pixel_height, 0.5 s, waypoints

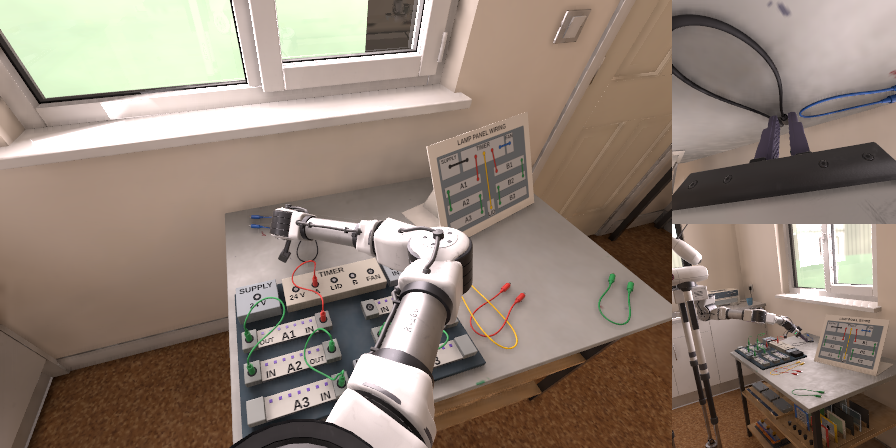R -93 638 654, 10 72 69, -99 0 15, 14. Base. Camera 661, 0 69 72, 100 0 0

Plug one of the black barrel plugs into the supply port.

R304228015500498500524 B500500500
